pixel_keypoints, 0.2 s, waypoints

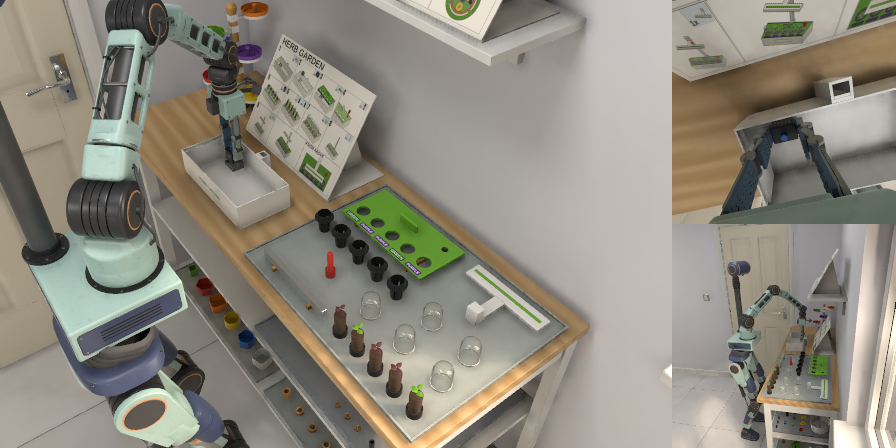R -280 -205 1715, 0 75 66, 59 54 -60, 39. Base. Camera 1058, 0 -74 -67

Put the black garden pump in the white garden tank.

R392332502392383501401396504 B500500500
